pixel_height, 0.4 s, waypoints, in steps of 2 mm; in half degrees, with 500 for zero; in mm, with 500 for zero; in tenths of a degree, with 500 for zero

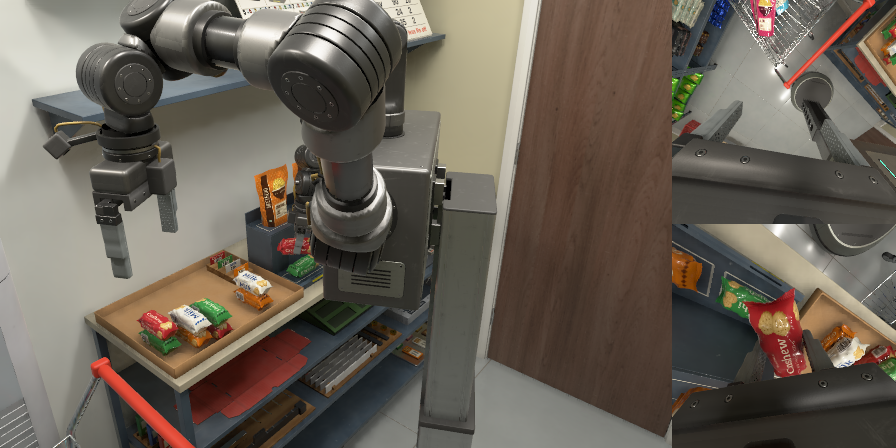R -117 836 1520, -21 98 -2, 8 0 -100, 50. L -239 347 635, 0 100 0, 21 0 98, 110. Base. Camera 1822, 0 45 89, 100 0 0

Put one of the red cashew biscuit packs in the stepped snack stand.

R329231485500453500476 L145244737 B500500500
